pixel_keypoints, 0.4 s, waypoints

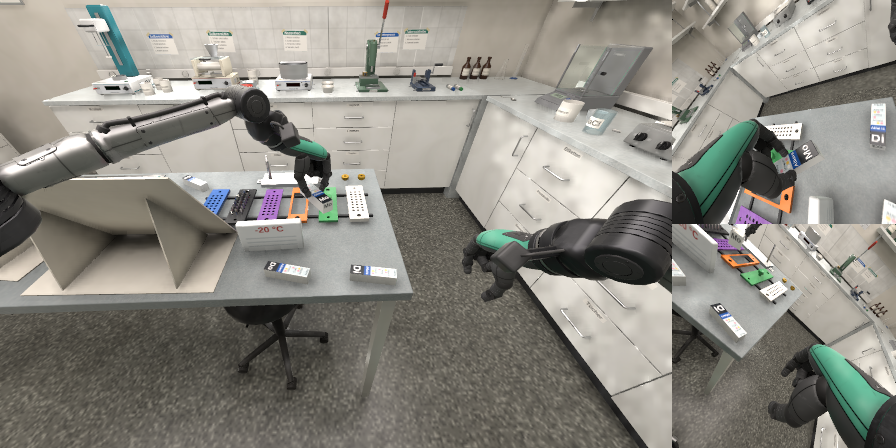R 251 100 428, 1 77 64, -14 -64 76, 26, tips 15 18 125, 15 75 125, 6 43 75, -10 40 66, -21 39 59. L -48 -79 551, 1 76 65, -80 40 -45, 11, tips 15 -29 124, 16 -65 125, 6 -45 62, -10 -43 56, -22 -42 51. Base. Head 3 36. Camera 1343, 0 -76 -66

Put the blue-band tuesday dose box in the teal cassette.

R566488689557570661554541657t500500500i500500500m500499500r500500499l500500500 L472367497472447501479443492t501487497i502513496m500501501r500500500l500500500 B500500500
